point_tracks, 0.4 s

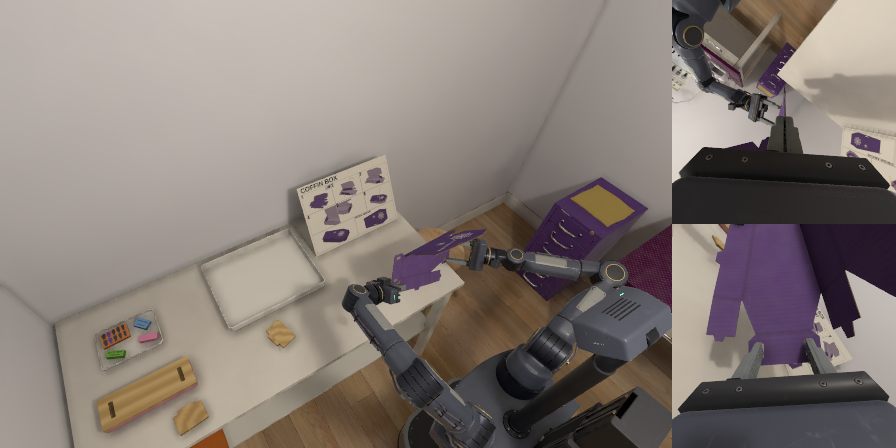R 429 102 1464, -98 -13 18, 6 -94 -34, 61. L 221 214 1325, 73 -5 68, -68 -14 72, 1. Base. Camera 1319, 3 -65 -76
0: (483.1, 254.7, 1.442)
1: (448.0, 259.9, 1.477)
2: (451.4, 240.2, 1.450)
10: (376.9, 292.1, 1.244)
11: (397.8, 285.2, 1.333)
12: (402.9, 286.8, 1.317)
base: (0.000, 0.000, 0.000)

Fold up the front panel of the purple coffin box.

0: (483.1, 254.8, 1.442)
1: (448.1, 258.8, 1.476)
2: (451.3, 241.3, 1.451)
10: (382.1, 291.1, 1.227)
11: (403.6, 286.5, 1.315)
12: (407.4, 283.5, 1.302)
